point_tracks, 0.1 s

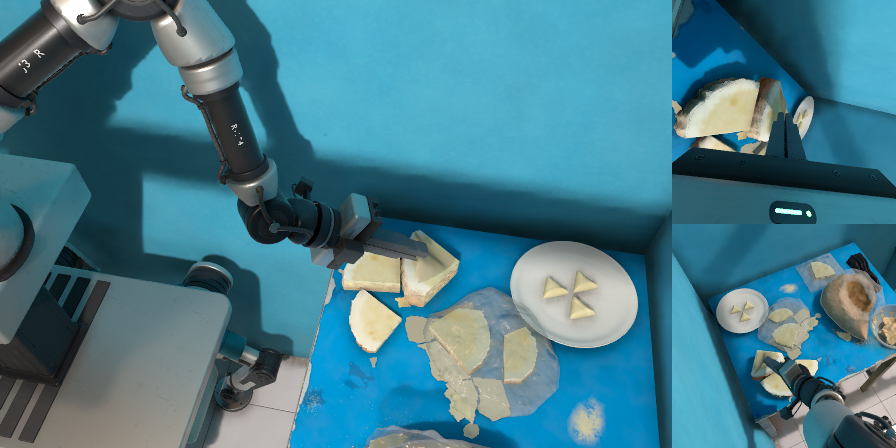R 132 44 1037, 84 22 49, 52 -57 -64, 2. Camera 939, -4 -59 -80
0: (355.1, 234.5, 0.978)
1: (412.6, 253.8, 1.044)
2: (420.7, 246.6, 1.030)

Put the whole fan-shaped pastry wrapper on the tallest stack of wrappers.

0: (354.0, 234.8, 0.978)
1: (411.8, 254.1, 1.043)
2: (419.3, 247.3, 1.031)
